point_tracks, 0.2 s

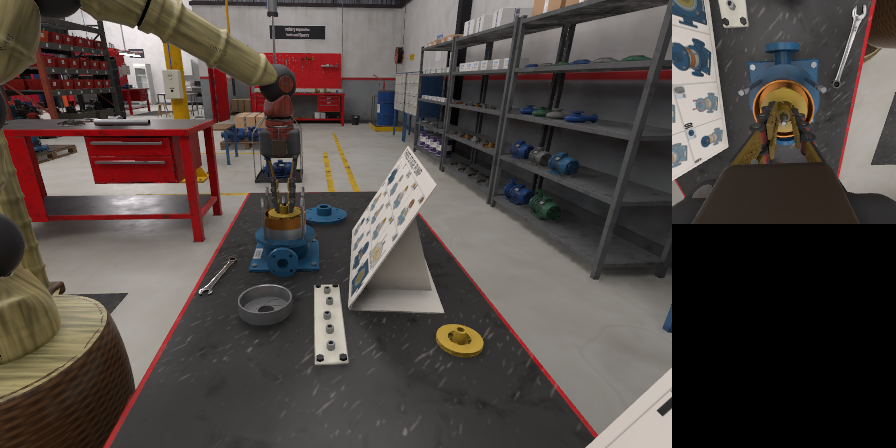R -129 -52 925, 0 93 37, -100 2 -6, 20. Camera 435, 1 -93 -36
0: (280.4, 153.9, 0.881)
1: (291.1, 201.8, 0.926)
2: (275.0, 202.1, 0.924)

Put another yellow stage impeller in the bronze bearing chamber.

0: (280.9, 159.1, 0.886)
1: (290.6, 206.5, 0.931)
2: (276.3, 206.8, 0.929)
